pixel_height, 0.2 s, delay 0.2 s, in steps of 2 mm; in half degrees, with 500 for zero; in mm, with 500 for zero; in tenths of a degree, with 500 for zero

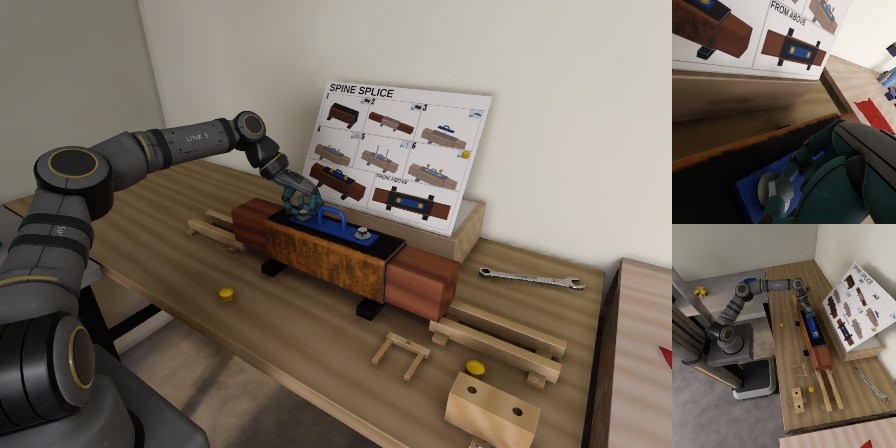R -76 395 751, 0 100 0, 98 0 -18, 7, tips 14 25 91, 15 52 91, 6 37 54. Base. Camera 1348, -1 48 88, 100 2 0

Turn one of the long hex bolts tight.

R304213479500404501506t499495500i499505500m500500500 B500500500
